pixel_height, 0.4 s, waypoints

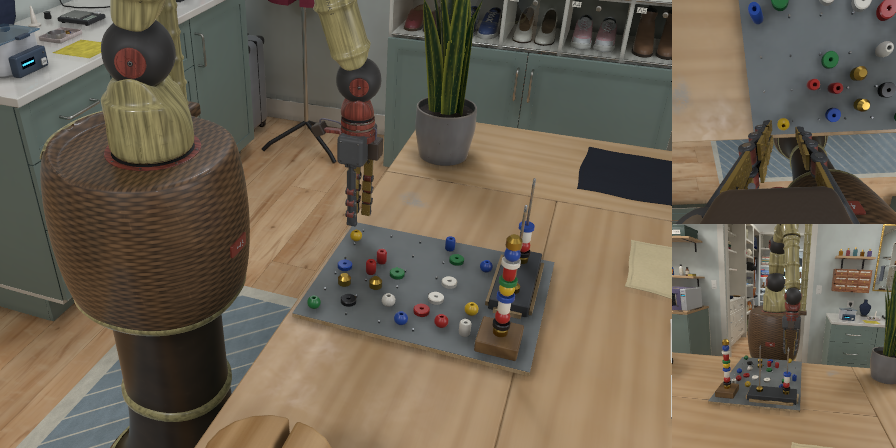R 39 749 1243, 0 100 0, -36 0 -93, 37. Base. Camera 833, 0 53 85, 100 0 0

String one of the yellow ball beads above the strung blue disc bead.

R356226043500500500500 B500500500
